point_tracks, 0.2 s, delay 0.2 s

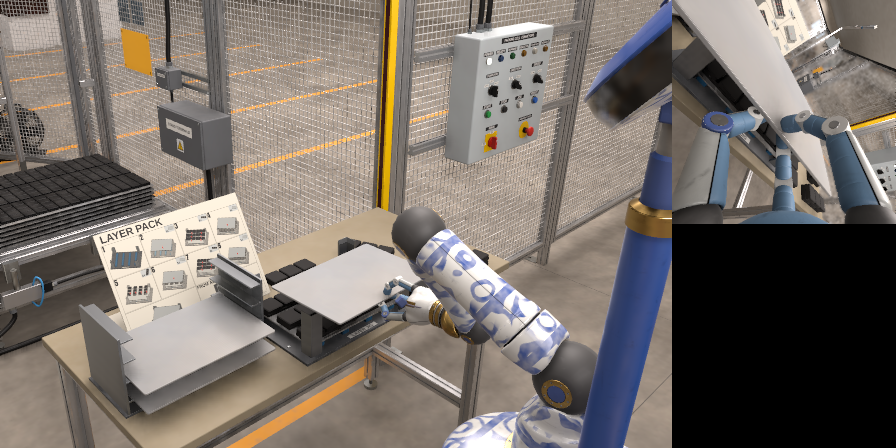R 117 162 1563, -69 -20 69, 59 -71 38, 15, tips 0 -22 146, 3 3 137, -18 9 147. Base. Camera 1773, 1 -90 -43
0: (425.3, 307.3, 1.480)
1: (380.9, 297.9, 1.557)
2: (389.2, 286.8, 1.570)
3: (0.000, -0.022, 0.146)
4: (0.003, 0.003, 0.137)
5: (-0.018, 0.009, 0.147)
base: (0.000, 0.000, 0.000)

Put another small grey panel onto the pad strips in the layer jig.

0: (405.8, 288.7, 1.561)
1: (364.9, 280.1, 1.638)
2: (372.3, 270.4, 1.650)
3: (0.000, -0.015, 0.144)
4: (-0.012, -0.007, 0.125)
5: (-0.004, 0.013, 0.143)
